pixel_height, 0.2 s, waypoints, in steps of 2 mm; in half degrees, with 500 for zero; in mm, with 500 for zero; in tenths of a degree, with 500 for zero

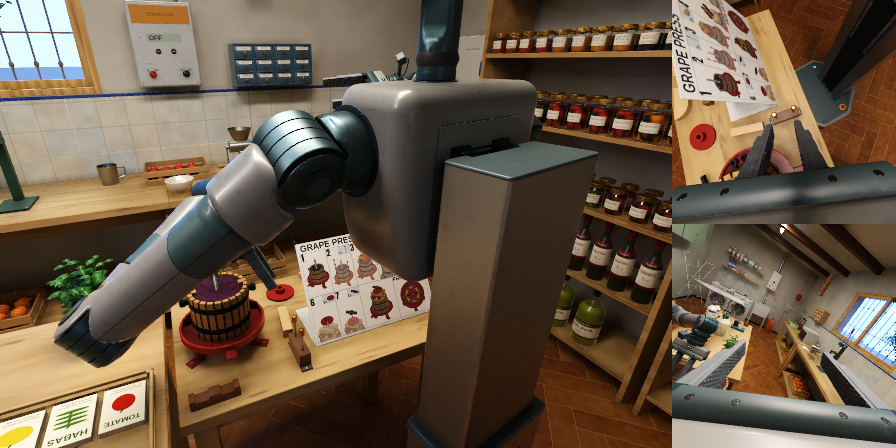R -13 91 1131, -98 7 -19, -21 -35 91, 128. L -170 508 807, 41 91 8, 20 0 -98, 35. Base. Camera 1528, 0 40 91, 100 1 0

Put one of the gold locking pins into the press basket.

R331092718500500500500 L281290487498518516500 B500500500
